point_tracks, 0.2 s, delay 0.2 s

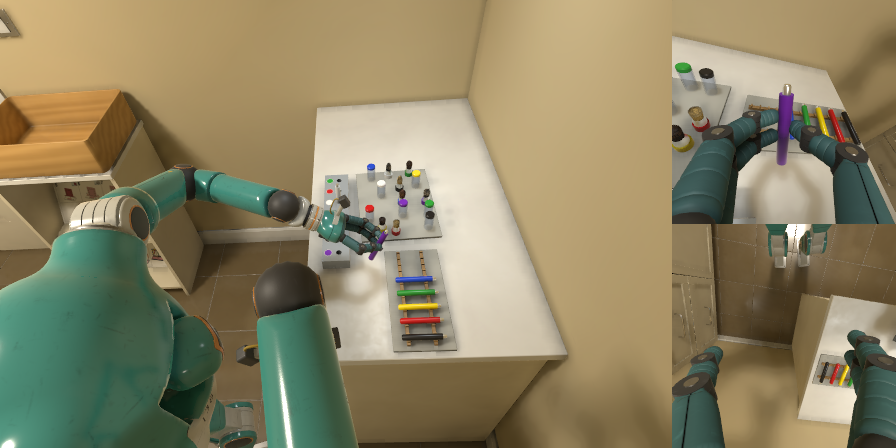R -32 229 591, 7 66 75, -20 -72 66, 126, tips 0 -75 146, 12 74 147, -12 74 147. L 96 44 953, 91 36 19, -8 61 -79, 9, tips 0 13 145, 12 -13 146, -12 -13 146. Base. Camera 1670, -7 -66 -75
0: (302.4, 343.4, 0.501)
1: (322.1, 432.2, 0.542)
2: (305.6, 334.1, 0.639)
3: (0.000, -0.075, 0.146)
4: (0.012, 0.074, 0.147)
5: (-0.012, 0.074, 0.147)
10: (329.1, 223.4, 0.931)
11: (375.4, 245.7, 0.942)
12: (375.4, 237.8, 0.965)
13: (0.000, 0.013, 0.145)
14: (0.012, -0.013, 0.146)
15: (-0.012, -0.013, 0.146)
base: (0.000, 0.000, 0.000)

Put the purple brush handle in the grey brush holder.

0: (302.6, 343.4, 0.501)
1: (322.3, 432.3, 0.543)
2: (305.7, 334.2, 0.639)
10: (296.9, 220.8, 0.993)
11: (343.2, 234.1, 0.972)
12: (345.1, 228.4, 0.985)
13: (0.000, 0.004, 0.141)
14: (0.012, -0.004, 0.143)
15: (-0.012, -0.005, 0.143)
